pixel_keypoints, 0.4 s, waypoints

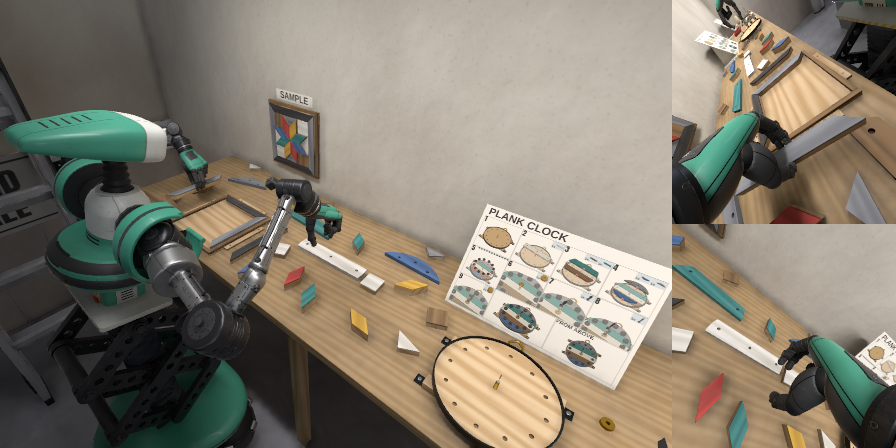R -41 36 969, -2 83 56, 66 -41 63, 43, tips 15 18 124, 24 76 125, 7 76 125, -10 40 66, -21 39 59. L -560 -156 1411, -2 82 57, -76 -39 52, 25, tips 15 -26 124, 24 -66 126, 7 -66 125, -10 -42 56, -22 -41 51. Base. Camera 764, 2 -82 -57

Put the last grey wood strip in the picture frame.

R484462500475527497493510503t500500500i500500500m500500500r500500500l500500499 L357420463362461462367464467t501489498i499505499m500505499r500500500l500500500
